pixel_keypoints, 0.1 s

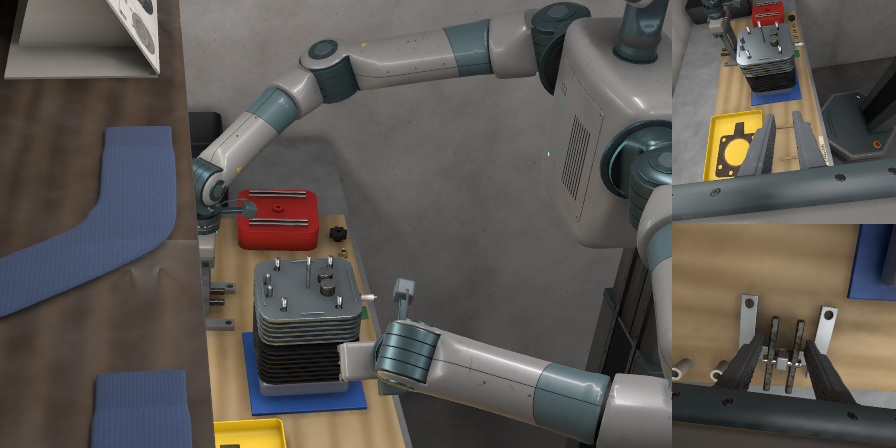R -250 137 2113, -6 81 58, 6 58 -81, 58. L 49 196 1570, -15 16 97, 99 -4 16, 24. Base. Camera 1394, 6 -81 -58

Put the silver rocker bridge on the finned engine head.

R367531500368597492367616508 L550701500 B500500500
